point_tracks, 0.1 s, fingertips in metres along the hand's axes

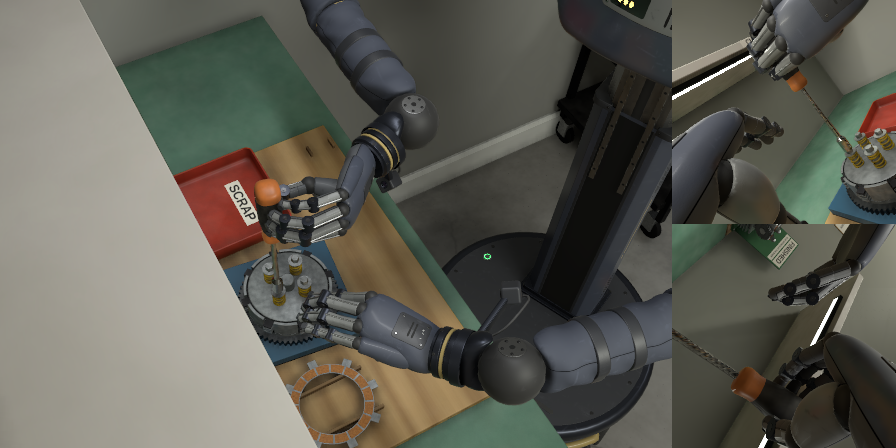R -75 -11 1021, -98 15 -12, 18 82 -54, 27, tips 15 25 124, 21 66 125, 4 68 125, -13 67 122, -28 64 110. L 15 130 1043, -56 23 80, 71 62 32, 96, tips 15 12 123, 21 -106 124, 4 -106 125, -13 -107 122, -28 -104 102. Base. Camera 1117, 0 -57 -82
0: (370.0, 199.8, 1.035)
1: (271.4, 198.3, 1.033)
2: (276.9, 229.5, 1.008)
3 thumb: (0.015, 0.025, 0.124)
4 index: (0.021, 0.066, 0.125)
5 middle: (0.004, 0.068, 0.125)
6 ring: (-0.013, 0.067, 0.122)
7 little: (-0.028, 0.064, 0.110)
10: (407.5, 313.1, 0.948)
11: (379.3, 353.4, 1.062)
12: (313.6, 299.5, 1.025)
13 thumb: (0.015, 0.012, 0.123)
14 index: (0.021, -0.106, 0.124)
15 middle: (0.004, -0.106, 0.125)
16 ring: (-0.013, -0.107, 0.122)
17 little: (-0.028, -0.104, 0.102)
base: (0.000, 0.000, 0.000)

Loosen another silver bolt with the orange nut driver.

0: (369.8, 200.8, 1.036)
1: (272.2, 204.5, 1.031)
2: (275.9, 225.4, 1.014)
3 thumb: (0.015, 0.046, 0.118)
4 index: (0.021, 0.054, 0.122)
5 middle: (0.004, 0.062, 0.123)
6 ring: (-0.012, 0.063, 0.121)
7 little: (-0.027, 0.064, 0.110)
10: (407.3, 313.3, 0.948)
11: (379.3, 353.5, 1.063)
12: (313.5, 299.8, 1.025)
